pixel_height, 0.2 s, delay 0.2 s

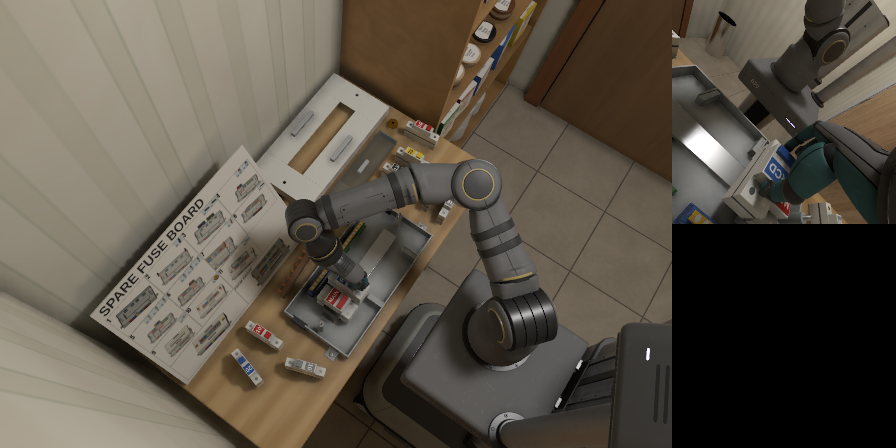R 59 1186 342, -1 100 -2, 80 -1 -60, 26, tips 14 12 104, 14 64 105, 5 38 53. Base. Camera 1290, 2 93 37, 100 -3 0

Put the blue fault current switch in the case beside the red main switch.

R347285080500497501485t502524495i502476493m500500500 B500500500
